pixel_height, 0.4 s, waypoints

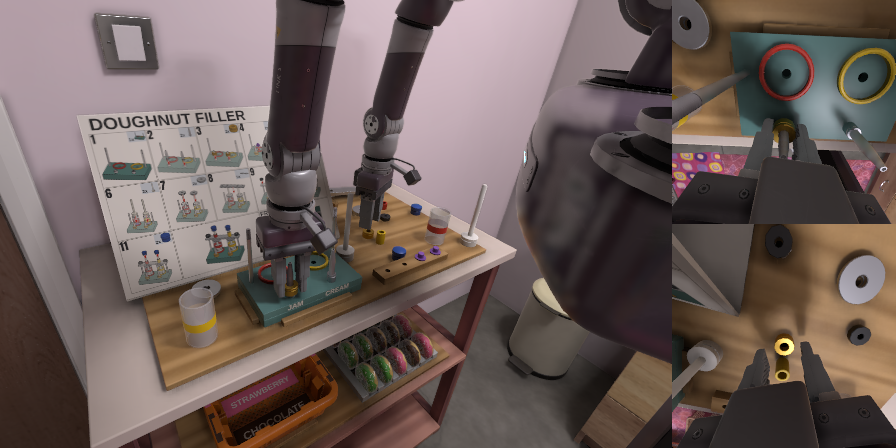R 106 380 712, -1 100 0, 48 1 88, 40. L -50 370 449, 0 100 0, 90 0 43, 27. Base. Camera 438, 3 49 87, 100 -7 0

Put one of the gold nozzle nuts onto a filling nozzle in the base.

R369218058 L289284067500597500473 B500500500
